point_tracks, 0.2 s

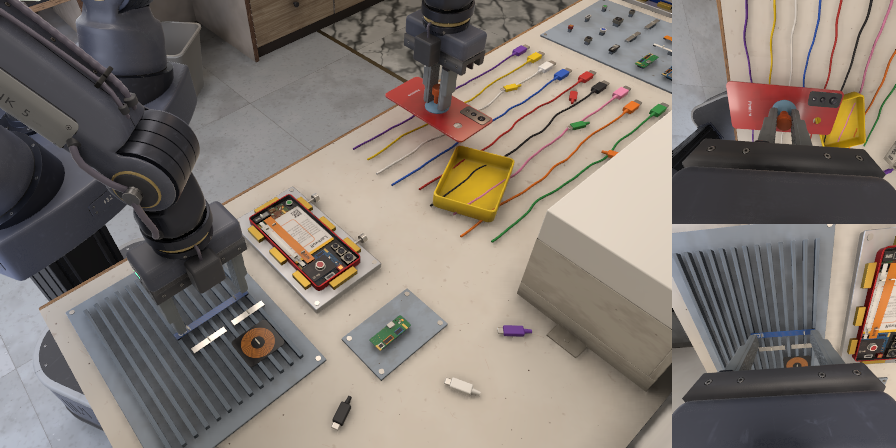R -152 92 641, 5 66 75, 76 -50 40, 75. L 156 -194 824, 5 66 75, 64 55 -53, 18. Camera 1372, -5 -66 -75
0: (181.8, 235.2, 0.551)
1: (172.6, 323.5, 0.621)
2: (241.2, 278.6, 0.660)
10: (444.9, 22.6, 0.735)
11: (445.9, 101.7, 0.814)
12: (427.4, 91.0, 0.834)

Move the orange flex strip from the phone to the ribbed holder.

0: (187.7, 225.4, 0.552)
1: (180.2, 317.4, 0.620)
2: (243.6, 267.9, 0.663)
10: (444.9, 22.5, 0.735)
11: (441.5, 99.1, 0.819)
12: (431.7, 93.4, 0.830)
